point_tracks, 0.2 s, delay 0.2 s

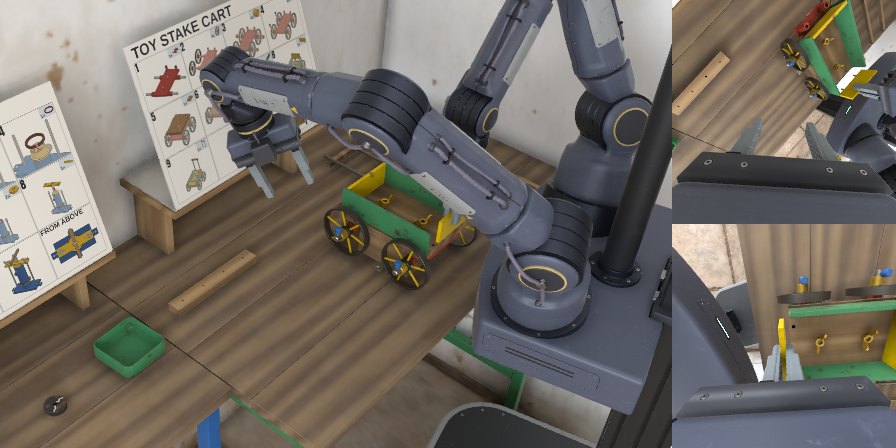R 210 -15 1618, -6 77 64, -77 -44 46, 6. L -80 -69 1499, 37 70 61, 93 -31 -20, 62. Base. Camera 1967, 6 -77 -64
0: (461.4, 160.8, 1.542)
1: (457.5, 217.9, 1.612)
2: (445.6, 211.7, 1.624)
10: (256.7, 126.4, 1.425)
11: (309.7, 173.5, 1.490)
12: (264.8, 189.3, 1.507)
base: (0.000, 0.000, 0.000)

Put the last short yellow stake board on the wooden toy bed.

0: (459.2, 161.3, 1.545)
1: (454.0, 217.6, 1.617)
2: (444.8, 212.8, 1.626)
10: (256.5, 126.5, 1.425)
11: (309.6, 173.5, 1.490)
12: (264.7, 189.4, 1.507)
